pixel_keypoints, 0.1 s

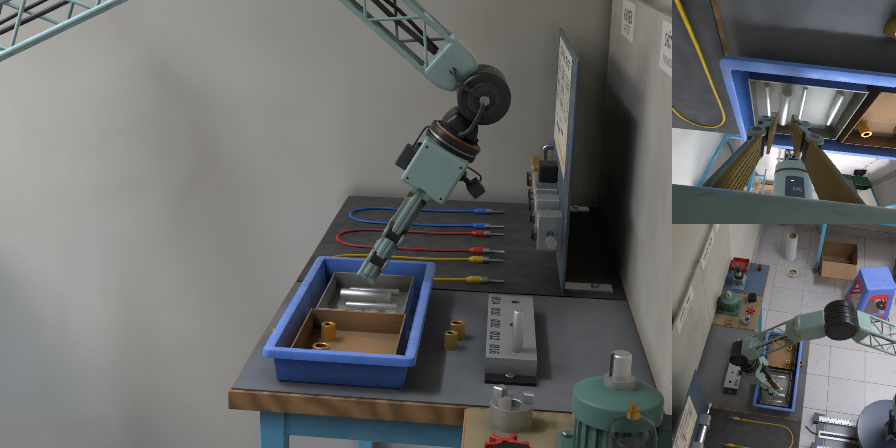R 64 69 1874, -50 81 30, -18 24 -95, 27. Camera 609, 1 -97 -25

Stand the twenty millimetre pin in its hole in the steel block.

R574488502539568502535581502
